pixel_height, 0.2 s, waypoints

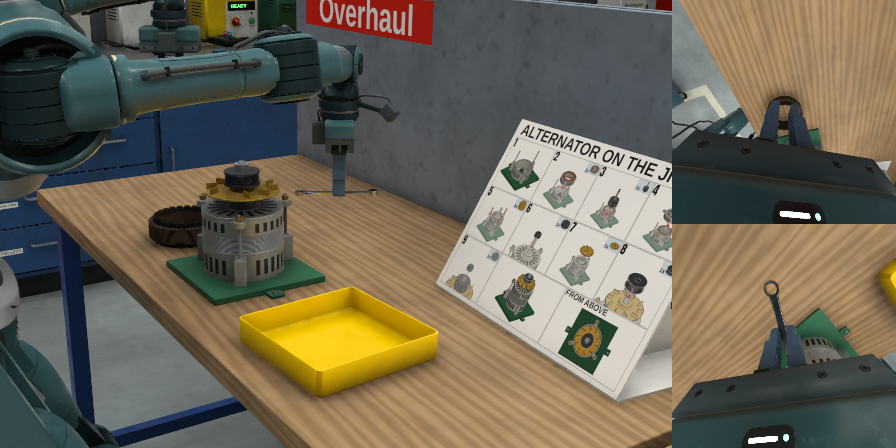R 8 408 1442, 0 100 0, 1 0 -100, 9. L -315 291 1719, -1 100 -1, 100 1 3, 14. Base. Camera 547, 0 31 95, 100 -1 0

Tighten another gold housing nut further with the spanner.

R346191139500500500491 L171088257 B500500500
